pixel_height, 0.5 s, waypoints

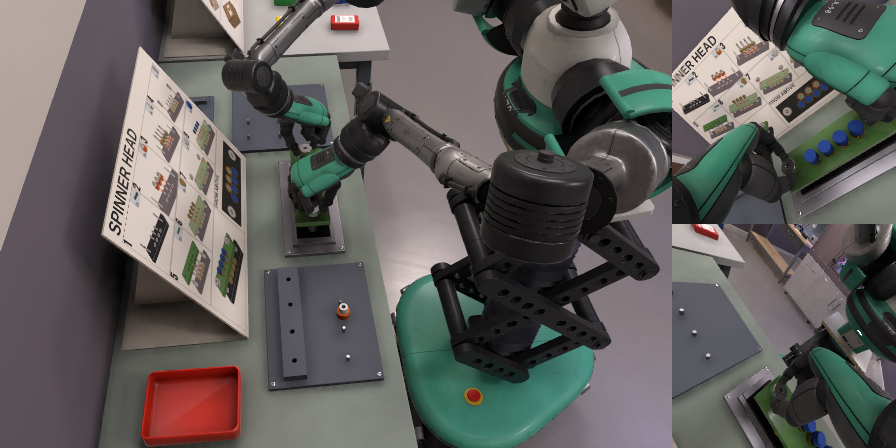R -46 730 859, 1 100 -2, 86 0 51, 10, tips 17 29 124, 17 64 125, 6 45 63, -10 42 56, -22 41 51. L -28 729 703, -1 100 0, 99 1 11, 9, tips 15 -30 124, 15 -64 125, 7 -45 62, -10 -43 56, -22 -42 51. Base. Camera 808, 1 74 67, 100 -2 0

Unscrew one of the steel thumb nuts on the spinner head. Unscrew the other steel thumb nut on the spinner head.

R304145079501461501490t501519493i502480493m500500500r500499500l501499501 L312205080500462500491t503479493i503520493m500500500r500500500l500500500 B500500500
